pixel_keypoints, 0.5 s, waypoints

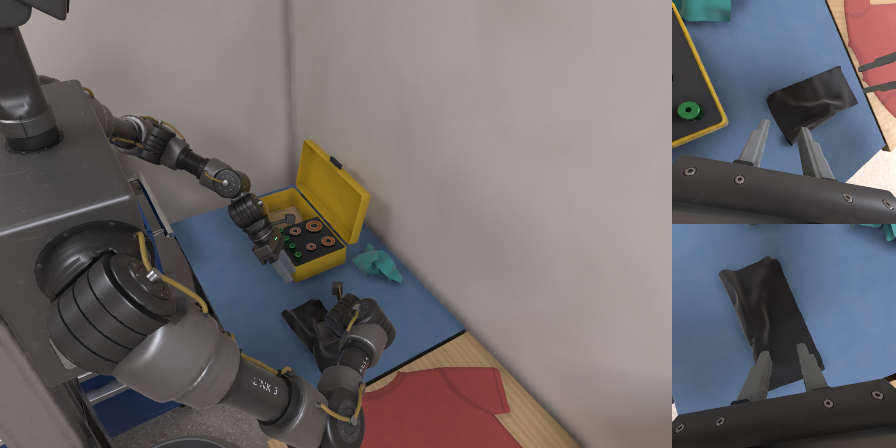R 2 274 1199, -11 40 91, 92 -30 24, 34. L -126 134 1319, 49 80 34, -10 43 -90, 37. Base. Camera 1072, 3 -76 -65

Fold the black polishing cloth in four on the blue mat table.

R503645502487668501507657501 L425518500449577498451562500 B500500500
